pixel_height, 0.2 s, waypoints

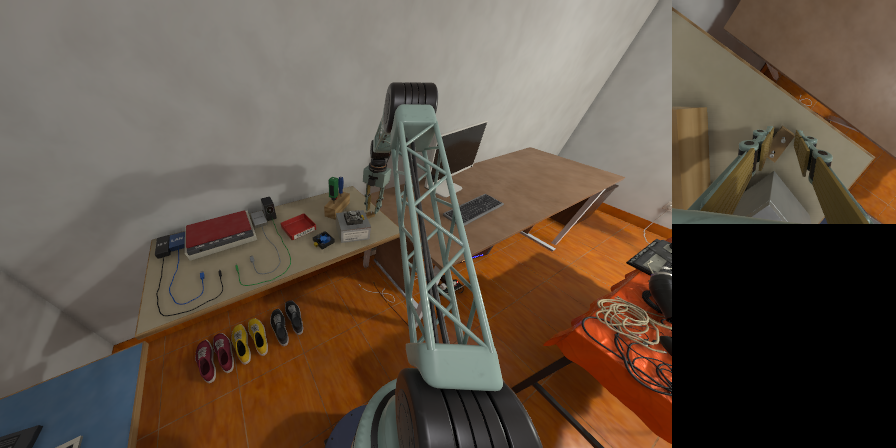R 208 742 1042, 0 100 0, 82 0 -57, 42. Camera 796, 0 64 77, 100 0 0

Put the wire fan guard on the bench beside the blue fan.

R372206061
